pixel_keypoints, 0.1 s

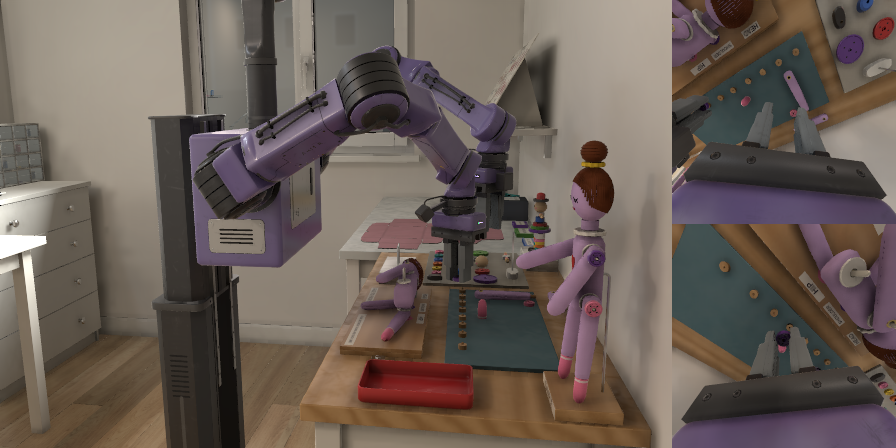R 239 98 1223, 4 98 19, -70 -11 71, 20. L 327 1 1345, 0 98 19, 77 -12 62, 32. Base. Camera 438, -2 -98 -19

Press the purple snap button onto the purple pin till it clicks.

R592459536595548542587546530 L659462516660540520654547511 B500500500
